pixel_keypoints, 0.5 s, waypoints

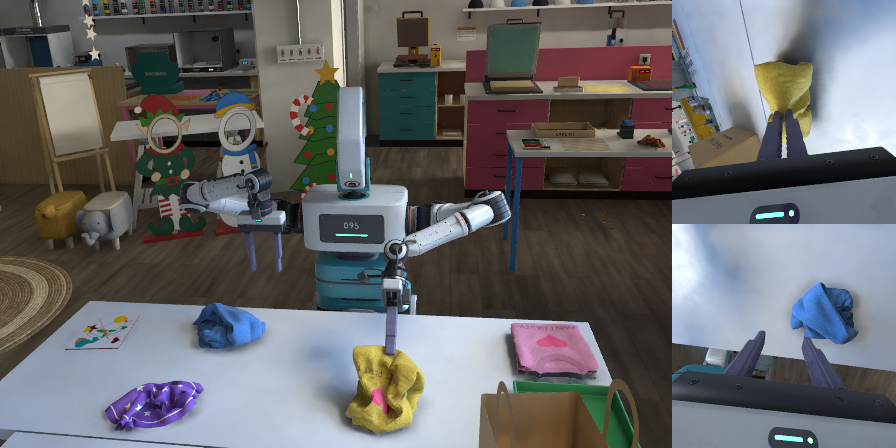R -203 124 1802, 5 93 35, -98 -2 17, 64. L 134 313 1539, -9 91 -41, 15 41 90, 7. Base. Camera 1725, -4 -93 -35

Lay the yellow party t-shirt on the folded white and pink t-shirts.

R426505500443563500416562500 L558630549555697542556693547 B500500500
